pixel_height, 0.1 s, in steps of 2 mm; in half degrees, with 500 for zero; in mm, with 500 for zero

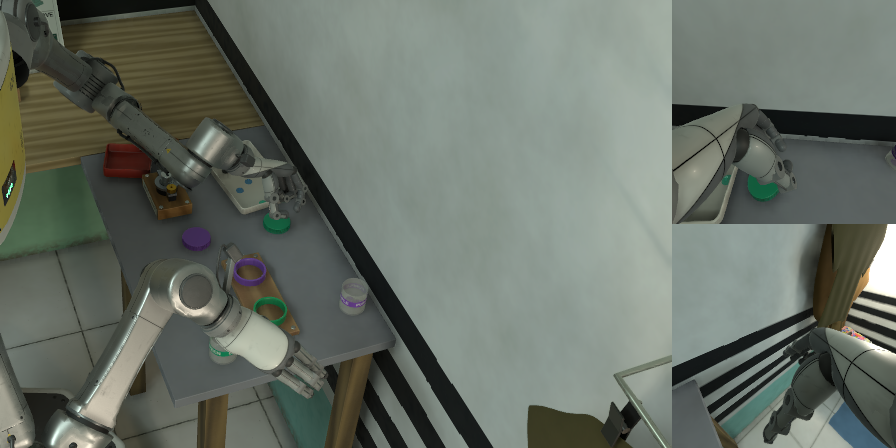R 60 1147 941, 30 86 40, 80 0 -60, 104, tips 9 -10 133, 25 112 135, 7 113 135, -11 113 131. L 62 1302 1445, 40 83 -38, -69 0 -72, 6, tips 17 -35 123, 18 -67 124, 7 -47 80, -11 -43 71. Camera 2162, 8 67 74, 99 -12 0

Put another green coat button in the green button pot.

R286356507500500500500 L277199428500507500500t500500500i500500500m500500500r500500500
